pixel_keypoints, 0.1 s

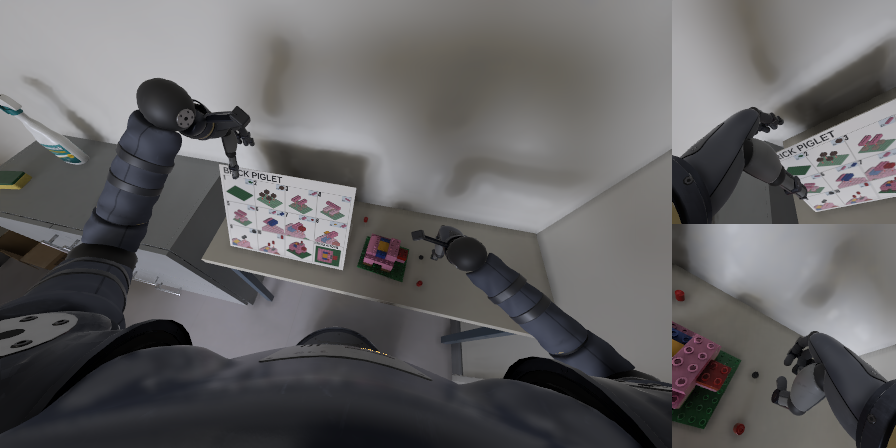R 307 77 695, 0 51 86, 41 -78 47, 9, tips 18 30 107, 18 65 108, 6 43 74, -10 40 66, -21 39 60. L -237 -170 568, 0 52 85, -9 85 -52, 96, tips 15 12 123, 21 -106 124, 4 -106 125, -13 -107 122, -28 -104 102. Base. Camera 1507, 0 -52 -85

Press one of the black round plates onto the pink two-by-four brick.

R637513506615548502618534508t500499500i500500500m500501500r500500500l500500500 L386332500 B500500500
